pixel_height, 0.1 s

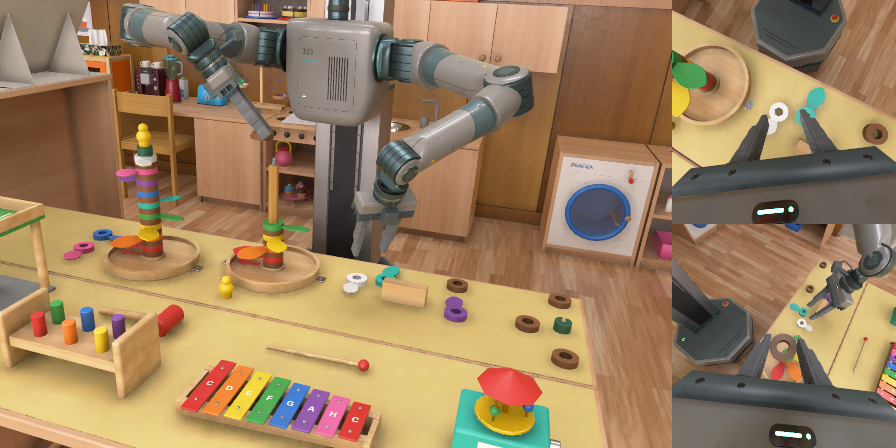R -153 292 1305, 61 79 8, 12 1 -99, 48. L 102 537 1214, -14 91 40, 95 1 32, 59. Base. Camera 639, 2 37 93, 100 -4 0

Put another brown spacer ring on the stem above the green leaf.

R271140327499501500490 L385257068500520499500 B500500500
